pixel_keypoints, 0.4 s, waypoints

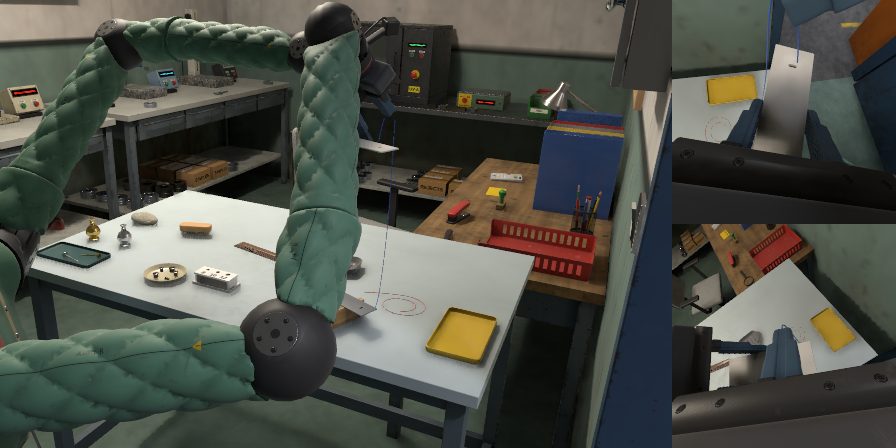R 92 -211 1083, 47 41 78, 68 40 -61, 0. L 38 -160 1147, 45 87 -21, -73 22 -65, 49. Camera 676, 3 -94 -35

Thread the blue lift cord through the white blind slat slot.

R521265500 L494298495510377496533372493
